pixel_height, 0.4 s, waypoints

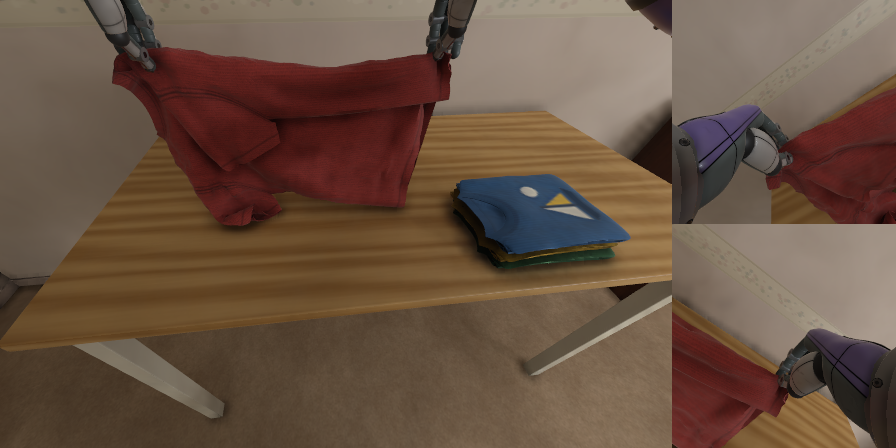R 151 93 448, -3 94 33, -11 -33 94, 0, tips 15 48 121, 21 57 126, 3 54 124, -13 50 122. L -255 92 404, -3 94 33, 10 33 -94, 0, tips 17 -44 122, 23 -60 126, 4 -58 125, -13 -52 122. Base. Head -6 45. Camera 376, 0 71 71, 100 0 0

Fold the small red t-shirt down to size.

R442041297501500500500t506530481i499474488m501491495r500501500 L138048297502500501501t504467480i496526488m501514494r500500500 B500500500
